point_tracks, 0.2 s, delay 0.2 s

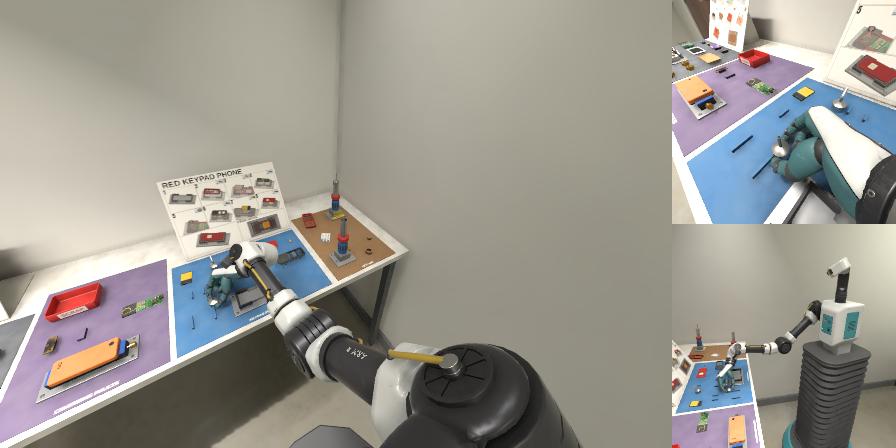R -380 238 710, -35 94 3, -84 -33 42, 16, tips 15 25 124, 15 67 126, 6 43 74, -10 40 66, -22 39 60. Base. Head -43 35. Camera 638, 3 -80 -59
0: (226.3, 263.6, 0.707)
1: (216.8, 302.1, 0.703)
2: (209.8, 296.7, 0.718)
3: (0.015, 0.025, 0.124)
4: (0.015, 0.067, 0.126)
5: (0.006, 0.043, 0.074)
6: (-0.010, 0.040, 0.066)
7: (-0.022, 0.039, 0.060)
base: (0.000, 0.000, 0.000)
head: (-0.758, 0.605)

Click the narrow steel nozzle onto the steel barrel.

0: (226.3, 263.7, 0.707)
1: (215.4, 300.9, 0.706)
2: (211.4, 297.9, 0.714)
3: (0.016, 0.033, 0.122)
4: (0.016, 0.056, 0.123)
5: (0.006, 0.043, 0.073)
6: (-0.010, 0.040, 0.065)
7: (-0.021, 0.039, 0.059)
